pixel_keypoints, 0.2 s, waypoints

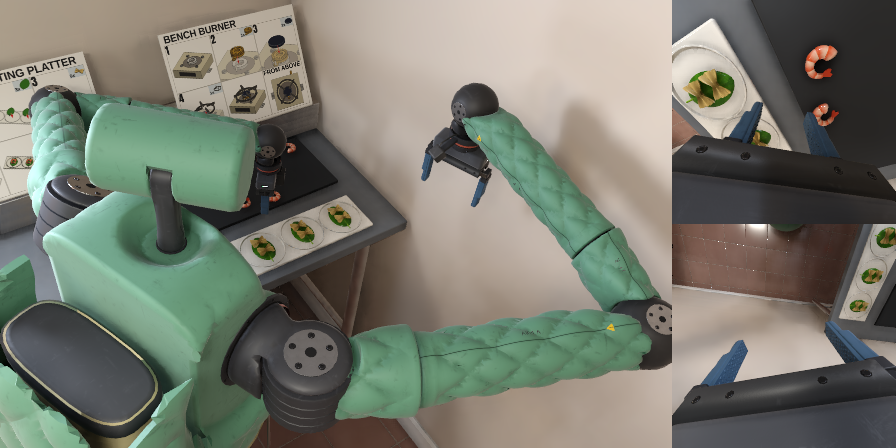R 242 -78 1441, -10 69 71, -81 -47 34, 110. L -188 -62 1850, -10 69 71, 6 -71 70, 58. Base. Camera 1365, 10 -69 -71

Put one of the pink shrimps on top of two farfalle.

R626378500 L409402513405438510414466515 B500500500
